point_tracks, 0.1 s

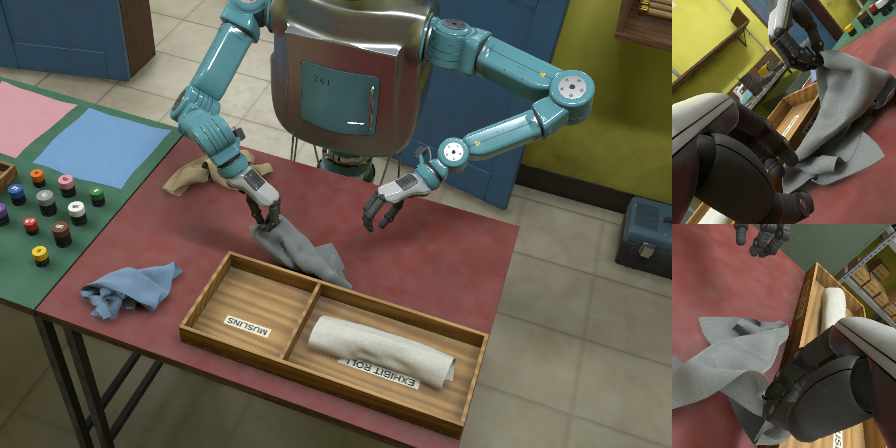R -158 -6 1624, -6 70 71, 86 39 -32, 0, tips 16 42 123, 21 56 124, 4 57 124. L 89 -2 1662, -39 78 49, 76 -3 65, 26, tips 15 -26 124, 21 -68 125, 4 -68 125. Base. Camera 2025, 6 -71 -70
0: (261.0, 178.6, 1.539)
1: (257.7, 218.3, 1.627)
2: (265.4, 222.0, 1.621)
3: (0.016, 0.042, 0.123)
4: (0.021, 0.056, 0.124)
5: (0.004, 0.057, 0.124)
10: (399.0, 178.2, 1.603)
11: (382.9, 222.0, 1.677)
12: (367.7, 222.6, 1.647)
13: (0.015, -0.026, 0.124)
14: (0.021, -0.068, 0.125)
15: (0.004, -0.068, 0.125)
base: (0.000, 0.000, 0.000)

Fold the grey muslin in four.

0: (260.0, 179.4, 1.537)
1: (256.4, 219.2, 1.625)
2: (264.1, 222.9, 1.618)
3: (0.017, 0.050, 0.119)
4: (0.020, 0.048, 0.122)
5: (0.004, 0.054, 0.123)
10: (400.3, 178.8, 1.605)
11: (383.9, 222.4, 1.680)
12: (367.2, 222.5, 1.646)
13: (0.015, -0.024, 0.124)
14: (0.021, -0.070, 0.125)
15: (0.004, -0.070, 0.125)
